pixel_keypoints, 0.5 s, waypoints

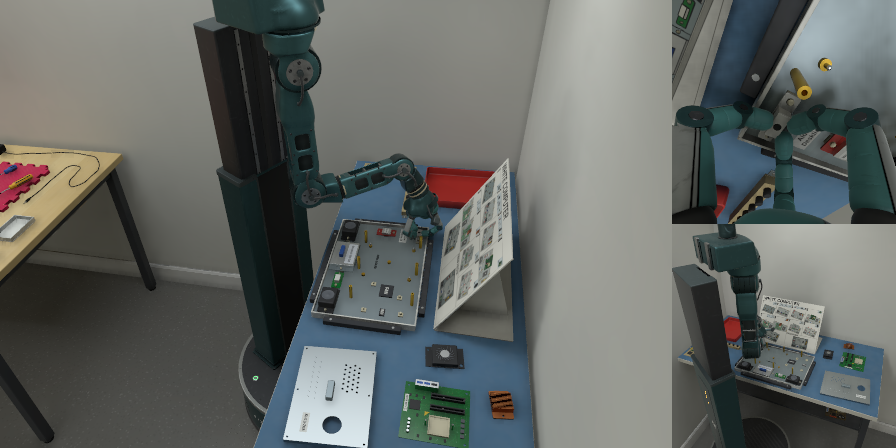R 242 34 1602, -2 79 62, -98 -14 15, 14, tips 0 -20 135, 11 6 133, -11 6 133. Base. Camera 1043, -5 -79 -62

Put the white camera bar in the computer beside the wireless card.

R584466499586516499572513499t500497500i503501501m497501500
